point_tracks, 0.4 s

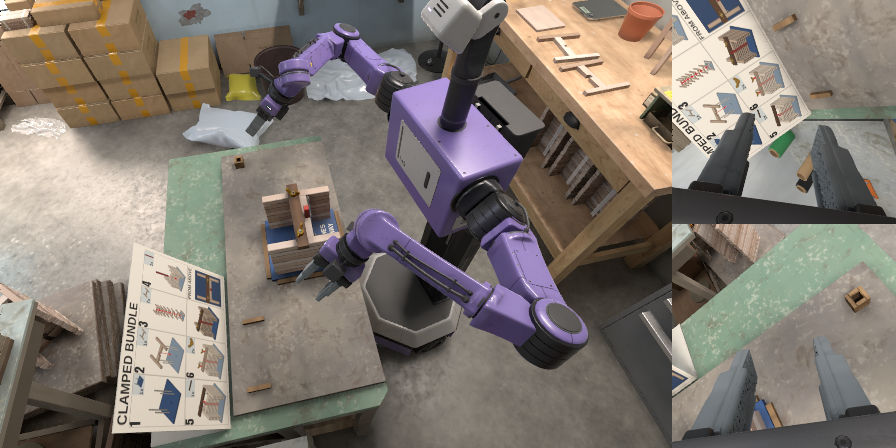R -243 -291 1113, -64 52 57, 16 -64 75, 48. L -53 135 821, -62 59 51, 73 68 10, 48. Base. Camera 1042, -2 -56 -83
0: (275.7, 97.0, 1.045)
1: (249.9, 130.6, 1.088)
2: (257.3, 120.6, 1.139)
10: (345.7, 254.5, 0.760)
11: (322.3, 294.6, 0.825)
12: (299.7, 274.4, 0.818)
base: (0.000, 0.000, 0.000)

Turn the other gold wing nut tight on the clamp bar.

done
